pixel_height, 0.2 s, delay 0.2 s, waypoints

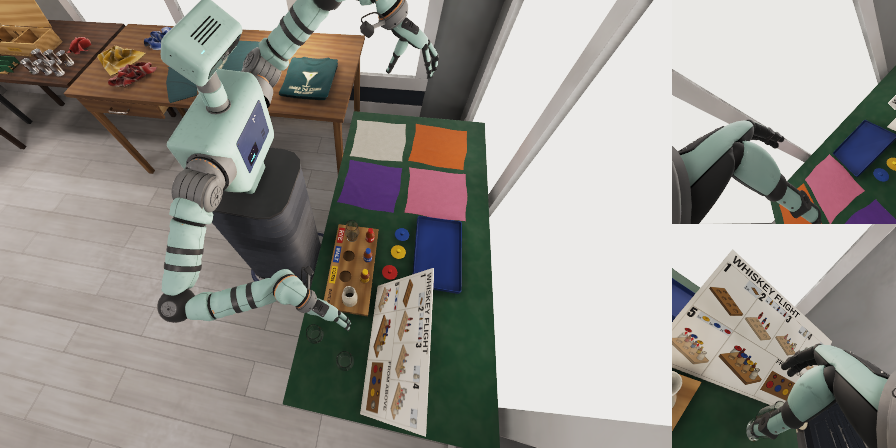R -56 921 192, 23 97 -7, 82 -23 -53, 70, tips 13 -2 105, 18 80 106, 4 80 106. L 149 469 676, 0 100 0, -97 0 23, 81, tips 13 10 103, 18 -89 104, 3 -90 105. Base. Camera 1129, -5 87 49, 100 6 0

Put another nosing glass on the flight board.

R311325198510525523501t500500500i500499500m500499500 L409070660500500500500 B500500499
